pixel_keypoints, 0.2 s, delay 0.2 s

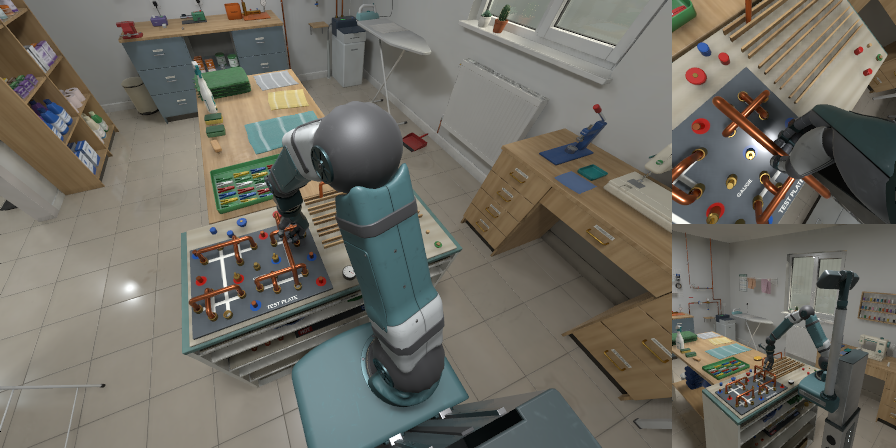R -161 44 788, -56 67 48, 75 15 65, 9, tips 15 36 124, 24 61 125, 7 61 125. Base. Head -21 51. Camera 792, 0 -62 -78

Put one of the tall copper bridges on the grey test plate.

R467483513446522516451522508t502517494i499491497m499491496
